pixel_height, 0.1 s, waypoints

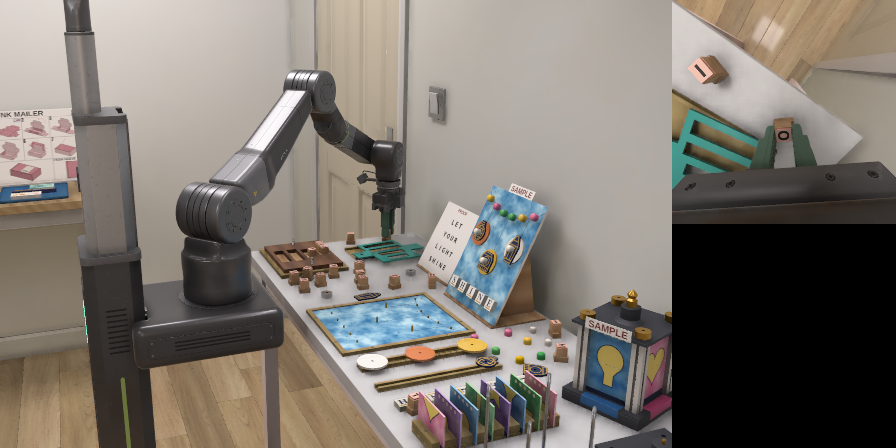R 144 623 2041, 0 100 0, 50 0 86, 19. Base. Camera 653, 0 28 96, 100 1 0

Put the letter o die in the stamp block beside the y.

R387225045500500500481 B500500500
